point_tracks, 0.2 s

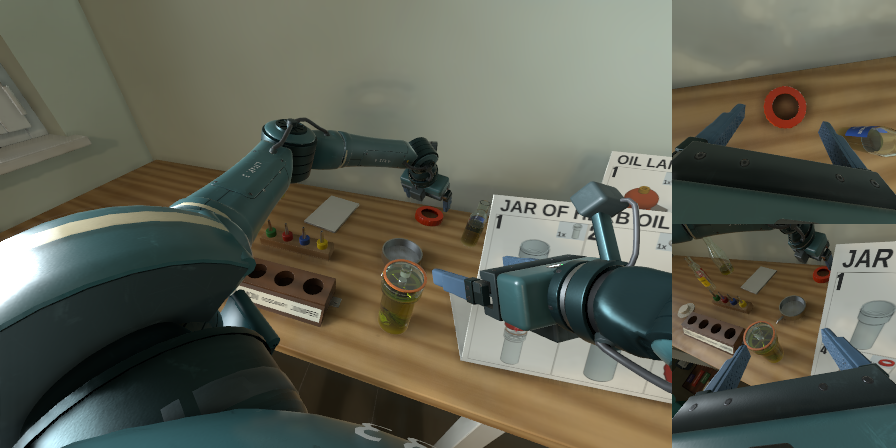R 192 64 345, -17 0 98, 98 -13 17, 100. L 263 -70 735, 38 39 84, 74 41 -53, 103. Base. Head 48 38. Camera 484, 0 -79 -62
0: (574.0, 294.1, 0.227)
1: (436.7, 277.5, 0.335)
2: (514.7, 262.8, 0.356)
10: (422.5, 176.4, 0.634)
11: (447.2, 206.9, 0.702)
12: (407.2, 191.4, 0.767)
base: (0.000, 0.000, 0.000)
head: (0.838, 0.665)

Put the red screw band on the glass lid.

0: (574.1, 294.1, 0.227)
1: (436.8, 277.4, 0.335)
2: (514.8, 262.8, 0.356)
10: (422.6, 177.0, 0.636)
11: (447.2, 207.3, 0.704)
12: (407.4, 191.8, 0.769)
